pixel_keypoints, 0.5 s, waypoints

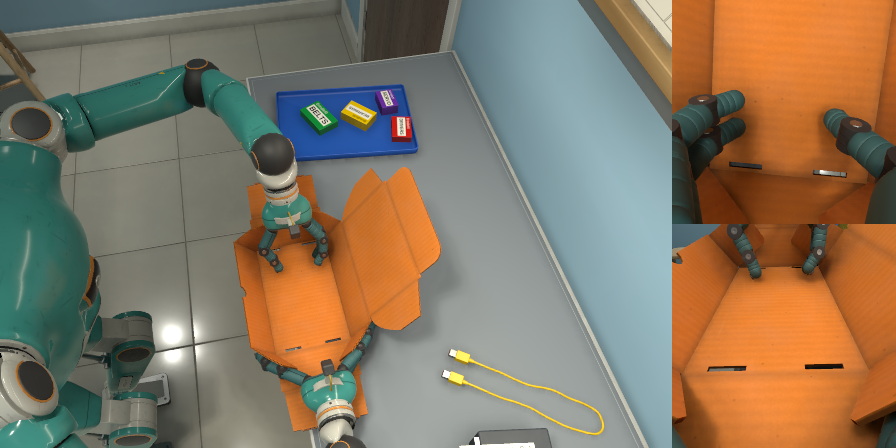R -36 201 1031, -22 -64 73, 97 -20 11, 126, tips 0 -101 126, 12 101 130, -12 80 143. L -74 70 1118, 14 80 58, -96 25 -11, 59, tips 0 39 145, 12 -37 146, -12 -37 146. Base. Camera 991, 1 -56 -83

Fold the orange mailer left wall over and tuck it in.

R492753493445677495511655493t500544522i500464517m500460510 L449478506440562506482546506t500501501i500501501m500500501 B500501500
